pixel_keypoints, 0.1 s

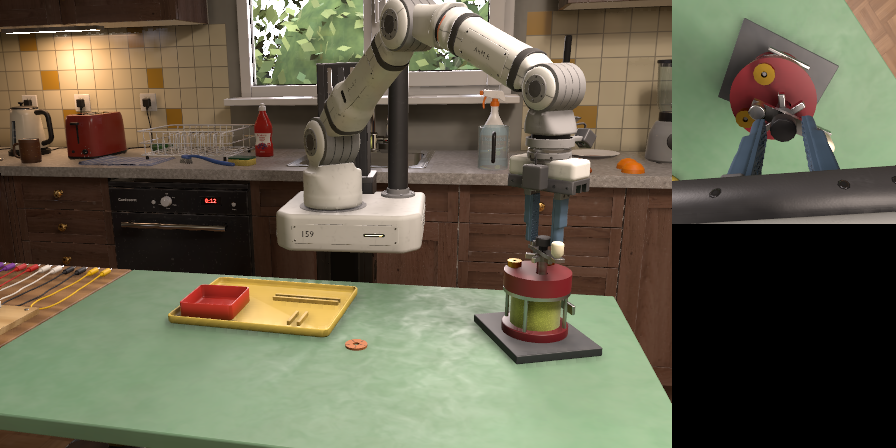R 322 17 981, 2 97 24, 64 17 -75, 33. Base. Camera 438, -2 -97 -24

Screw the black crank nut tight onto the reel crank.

R710401499688514489724518511 B500500500
